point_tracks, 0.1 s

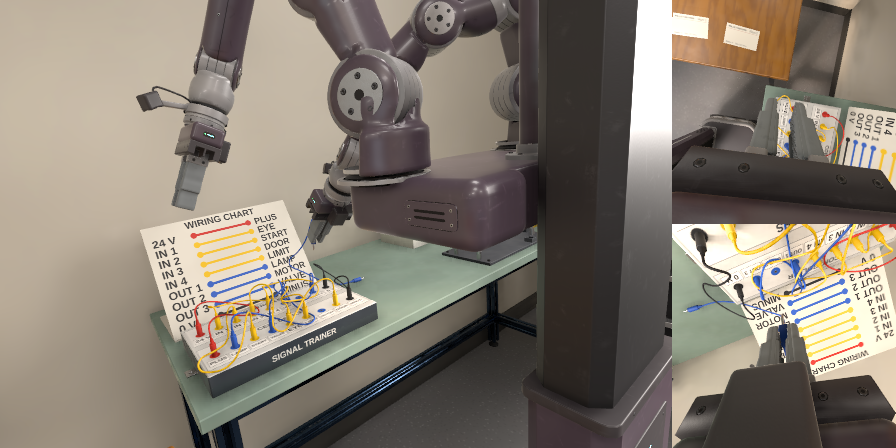R -46 27 837, -38 70 60, -84 1 -55, 10. L -248 -37 584, -24 97 -3, -57 -12 81, 18. Base. Camera 1240, -12 -97 -22
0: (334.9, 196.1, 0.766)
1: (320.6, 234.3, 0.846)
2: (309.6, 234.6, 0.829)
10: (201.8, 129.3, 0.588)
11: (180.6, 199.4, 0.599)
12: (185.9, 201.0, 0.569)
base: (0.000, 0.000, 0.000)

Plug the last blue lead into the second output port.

0: (333.8, 196.6, 0.769)
1: (318.1, 234.8, 0.846)
2: (310.6, 235.0, 0.835)
10: (201.1, 130.5, 0.592)
11: (180.2, 200.1, 0.603)
12: (185.4, 201.6, 0.573)
base: (-0.002, -0.001, 0.000)
